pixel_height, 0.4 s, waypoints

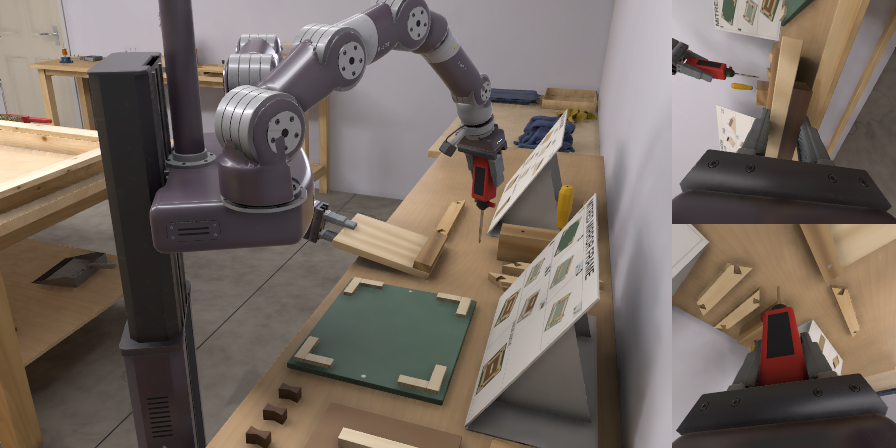R 338 432 1274, 30 92 27, -67 0 74, 46. L 33 616 1376, 92 21 -34, -20 98 8, 38. Base. Camera 659, 0 39 92, 100 0 0

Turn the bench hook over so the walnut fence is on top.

R487175229501499500490 L359206117515501538463 B500499500
